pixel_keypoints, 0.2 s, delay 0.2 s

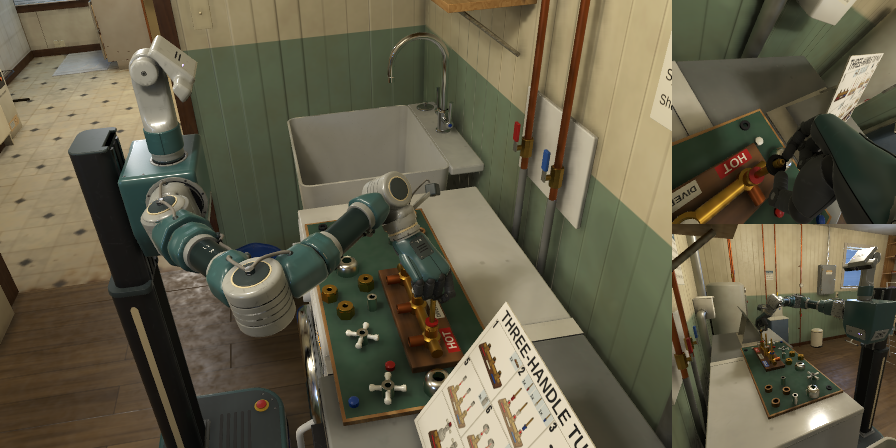R 184 141 1115, 8 82 57, 59 42 -69, 8, tips 17 30 107, 18 62 108, 6 45 64, -10 42 57, -21 41 52. Base. Camera 903, -6 -83 -55

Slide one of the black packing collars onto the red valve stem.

R583579517589633523596642528t501503498i501495498m500500500r500500500l500500500 B500500500
